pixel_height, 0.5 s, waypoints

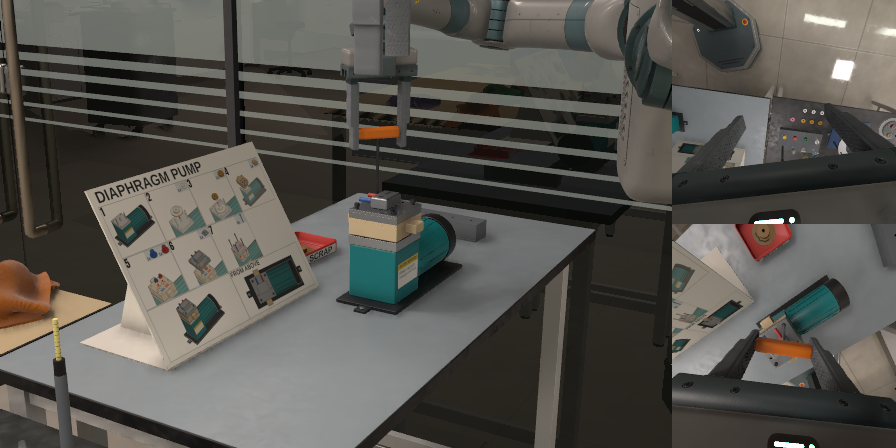R 76 359 1665, 0 100 0, 96 0 29, 79. L 46 108 903, 0 100 0, -25 0 -97, 128. Base. Camera 640, 0 30 96, 100 0 0

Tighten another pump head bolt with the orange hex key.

R377137287500575500490 L383051533500500500500 B500500500
